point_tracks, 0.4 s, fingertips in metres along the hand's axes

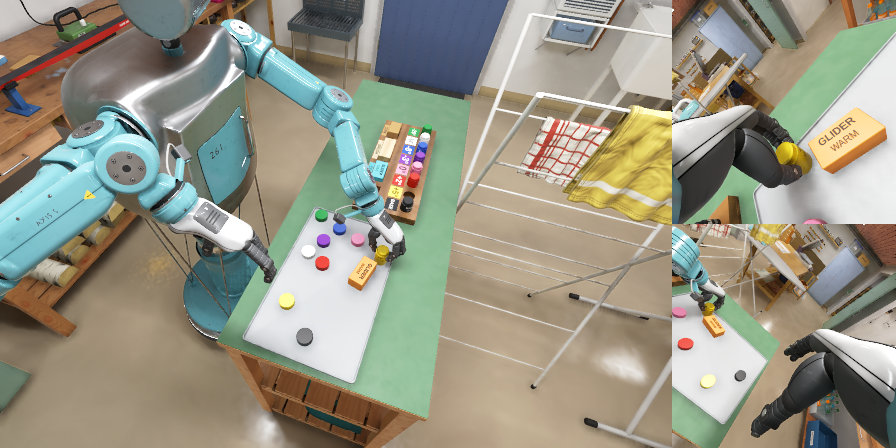R -165 63 569, -5 63 78, 95 27 -17, 96, tips 15 -12 123, 21 106 124, 4 106 125. L 127 75 910, -4 63 78, -87 -41 28, 28, tips 15 -24 124, 24 -67 125, 7 -67 125. Base. Camera 797, 4 -63 -78
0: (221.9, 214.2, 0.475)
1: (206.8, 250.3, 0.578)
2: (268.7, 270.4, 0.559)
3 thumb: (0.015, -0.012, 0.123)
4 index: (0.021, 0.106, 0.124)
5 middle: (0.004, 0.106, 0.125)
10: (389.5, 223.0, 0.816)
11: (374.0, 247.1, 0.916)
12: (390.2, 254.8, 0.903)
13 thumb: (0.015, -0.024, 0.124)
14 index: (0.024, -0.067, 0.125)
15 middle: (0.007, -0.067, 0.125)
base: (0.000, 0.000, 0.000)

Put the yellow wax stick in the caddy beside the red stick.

0: (221.9, 214.3, 0.475)
1: (206.8, 250.3, 0.578)
2: (268.8, 270.5, 0.559)
10: (392.0, 214.7, 0.799)
11: (378.4, 241.5, 0.896)
12: (389.9, 246.8, 0.887)
13 thumb: (0.017, -0.044, 0.119)
14 index: (0.022, -0.055, 0.122)
15 middle: (0.006, -0.059, 0.122)
